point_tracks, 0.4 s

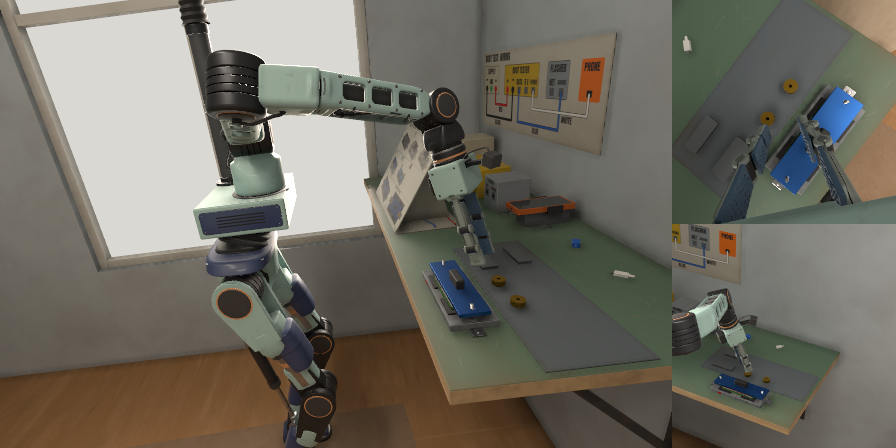R 282 49 731, 36 92 14, -59 35 -73, 44. Base. Camera 436, -12 -93 -36
0: (460.4, 190.7, 0.713)
1: (484.5, 242.1, 0.754)
2: (474.4, 255.0, 0.708)
base: (0.000, 0.000, 0.000)

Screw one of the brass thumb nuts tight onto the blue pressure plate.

0: (488.7, 192.2, 0.696)
1: (485.6, 242.5, 0.770)
2: (503.3, 256.0, 0.709)
